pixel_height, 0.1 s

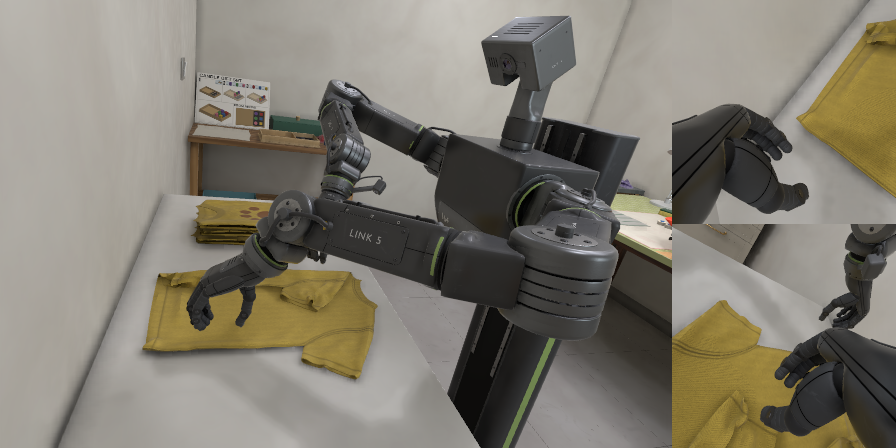R 32 349 709, 0 100 0, -34 1 -94, 28, tips 12 19 105, 17 60 105, 3 60 105, -10 60 102, -23 62 92. L -109 374 502, 1 100 0, 100 -1 0, 34, tips 13 -18 104, 18 -63 105, 3 -65 105, -11 -66 103, -23 -67 92. Base. Camera 472, 6 37 93, 99 -15 0

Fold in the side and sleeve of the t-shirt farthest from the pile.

R329272105499493500503t500498500i500502500m500502500r500502500l500502500 L201310093500489501498t500499500i500501500m500501500r500502500l500503500 B500500500
